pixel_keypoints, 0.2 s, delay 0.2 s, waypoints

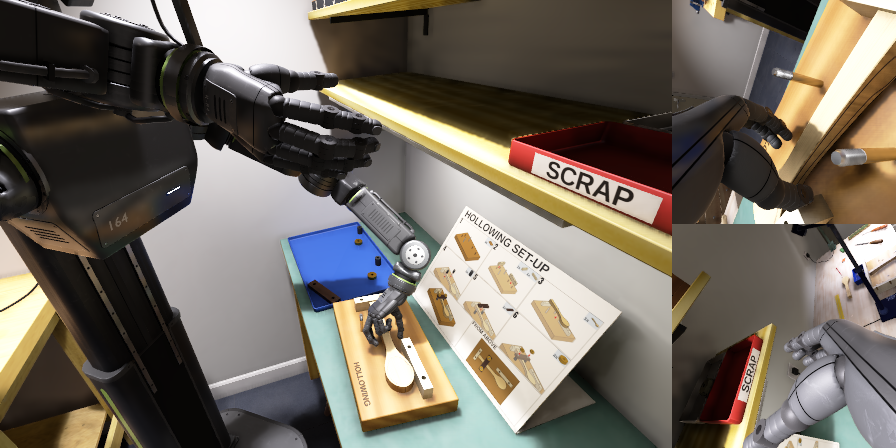R 9 -103 296, 93 -10 35, 32 69 -65, 81, tips 13 -10 103, 18 89 104, 3 90 105, -11 90 102, -24 88 86. L 118 262 795, 20 98 8, 98 -20 9, 47, tips 13 -9 105, 20 -69 106, 5 -69 105, -8 -34 55, -18 -33 50. Base. Camera 703, -8 -87 -49

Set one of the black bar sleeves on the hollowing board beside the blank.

R361316504491284503531364503 L536566486561633499532649476t500500500i501500500m501500501r500500500l500500500 B500500500
